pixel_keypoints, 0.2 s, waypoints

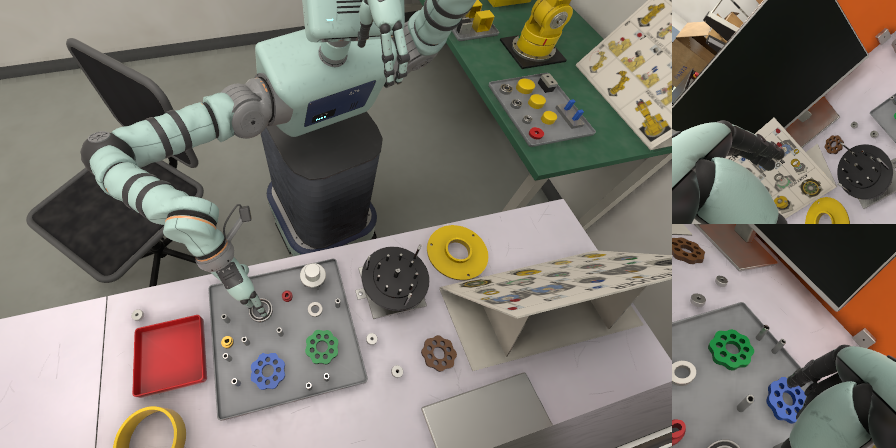R -162 133 720, 9 36 93, 44 82 -36, 61, tips 13 -11 103, 13 89 104, 5 37 63. L 64 -257 569, 0 50 86, -45 -77 45, 81, tips 13 10 103, 18 -89 104, 3 -90 105. Base. Camera 832, 1 -50 -86

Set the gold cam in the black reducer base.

R390594483404587487417648479t500500500i501500500m500500500 L549135500
